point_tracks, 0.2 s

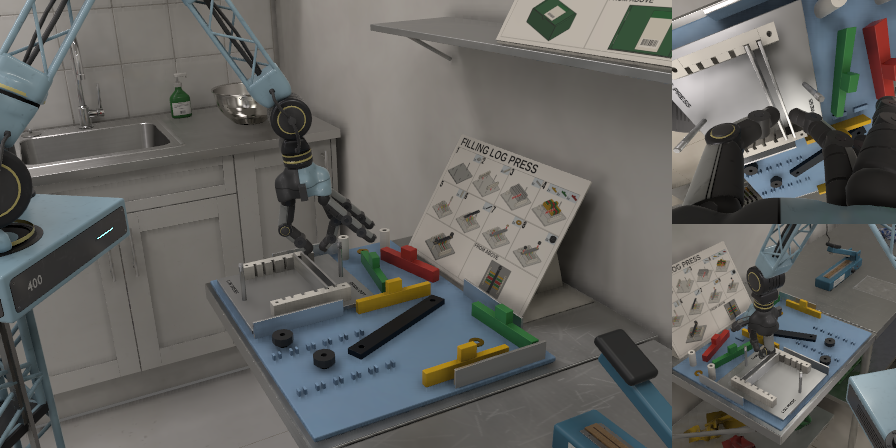R -44 39 1440, 17 90 39, 98 -18 -1, 11, tips 0 -18 176, 30 119 162, 0 17 178, -30 115 165. Camera 1489, -4 -93 -37
0: (303.3, 189.0, 1.393)
1: (306.8, 243.1, 1.440)
2: (321.3, 240.5, 1.440)
3: (0.000, -0.018, 0.176)
4: (0.030, 0.119, 0.162)
5: (0.000, 0.017, 0.178)
6: (-0.030, 0.115, 0.165)

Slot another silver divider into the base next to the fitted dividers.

0: (302.2, 182.9, 1.423)
1: (305.7, 236.2, 1.470)
2: (319.8, 234.8, 1.463)
4: (0.030, 0.124, 0.158)
5: (0.000, 0.016, 0.178)
6: (-0.030, 0.120, 0.161)
